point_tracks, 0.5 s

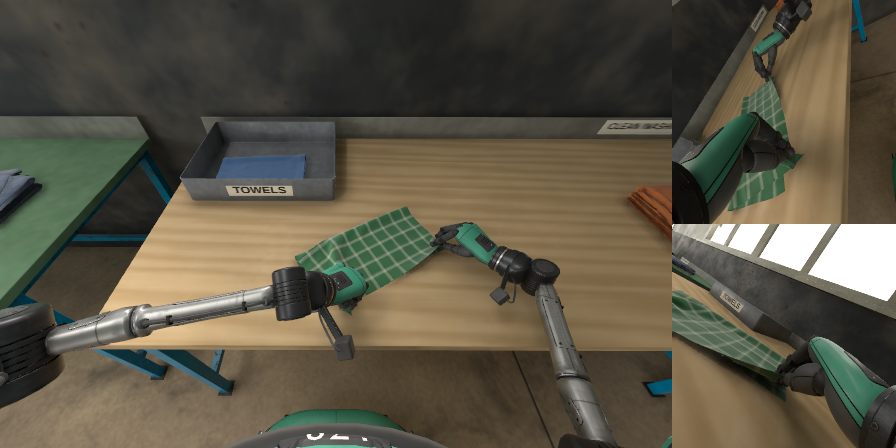R 267 53 685, -46 15 87, -45 -89 -9, 0, tips 13 48 124, 23 51 126, 2 49 126, -13 47 121, -28 49 110. L 26 173 562, 0 59 80, -79 50 -37, 0, tips 14 -48 124, 22 -50 125, 4 -47 125, -12 -47 121, -28 -49 109. Base. Head 0 45. Camera 569, 0 -67 -74
0: (479.3, 238.6, 0.581)
1: (437.8, 246.2, 0.686)
2: (434.6, 239.6, 0.685)
3: (0.013, 0.048, 0.124)
4: (0.023, 0.051, 0.126)
5: (0.002, 0.049, 0.126)
6: (-0.013, 0.047, 0.121)
7: (-0.028, 0.049, 0.110)
10: (349.9, 279.8, 0.465)
11: (343.5, 305.9, 0.558)
12: (350.6, 300.2, 0.565)
13: (0.014, -0.048, 0.124)
14: (0.022, -0.050, 0.125)
15: (0.004, -0.047, 0.125)
16: (-0.012, -0.047, 0.121)
17: (-0.028, -0.049, 0.109)
base: (0.000, 0.000, 0.000)
head: (0.001, 0.781)

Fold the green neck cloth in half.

0: (479.3, 238.5, 0.580)
1: (437.8, 246.2, 0.686)
2: (434.6, 239.4, 0.684)
3: (0.021, 0.085, 0.103)
4: (0.018, 0.027, 0.114)
5: (0.005, 0.038, 0.119)
7: (-0.028, 0.050, 0.110)
10: (336.0, 266.2, 0.450)
11: (337.6, 294.1, 0.545)
12: (344.8, 287.9, 0.551)
13: (0.014, -0.043, 0.124)
14: (0.021, -0.051, 0.125)
15: (0.004, -0.051, 0.125)
16: (-0.012, -0.051, 0.121)
17: (-0.028, -0.053, 0.109)
